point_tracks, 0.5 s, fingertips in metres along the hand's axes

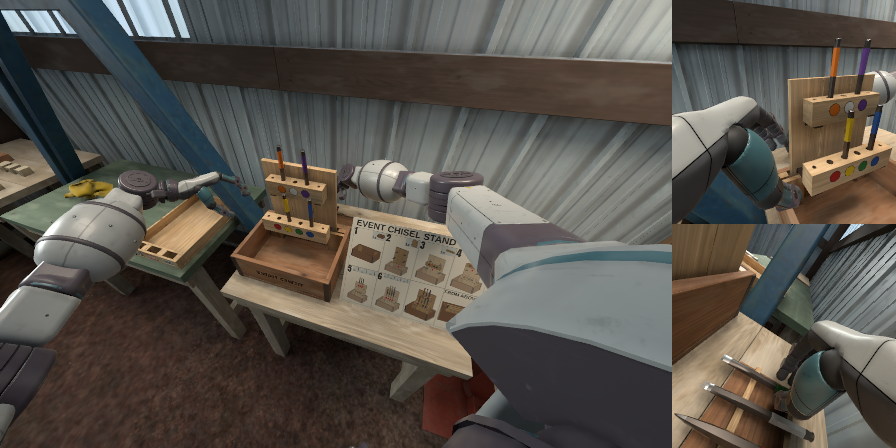R -88 -74 1071, -17 66 73, -93 -35 10, 18, tips 21 39 153, 30 77 155, 6 78 154. L -337 -74 763, 63 52 57, -37 85 -37, 69, tips 21 -13 153, 30 -102 154, 6 -103 154. Base. Head -32 44. Camera 735, 0 -72 -69
0: (319.7, 188.1, 0.983)
1: (320.3, 208.9, 1.069)
2: (312.9, 206.1, 1.073)
3 thumb: (0.021, 0.039, 0.153)
4 index: (0.030, 0.077, 0.155)
5 middle: (0.006, 0.078, 0.154)
10: (201.9, 178.9, 0.694)
11: (228.9, 212.2, 0.746)
12: (243.0, 190.9, 0.779)
13 thumb: (0.021, -0.013, 0.153)
14 index: (0.030, -0.102, 0.154)
15 middle: (0.006, -0.103, 0.154)
base: (0.000, 0.000, 0.000)
head: (-0.560, 0.766)

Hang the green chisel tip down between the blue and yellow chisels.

0: (319.3, 189.8, 0.990)
1: (319.9, 210.4, 1.075)
2: (312.5, 207.6, 1.079)
3 thumb: (0.021, 0.040, 0.153)
5 middle: (0.006, 0.077, 0.154)
10: (201.9, 179.0, 0.694)
11: (229.0, 212.3, 0.746)
12: (243.0, 190.9, 0.779)
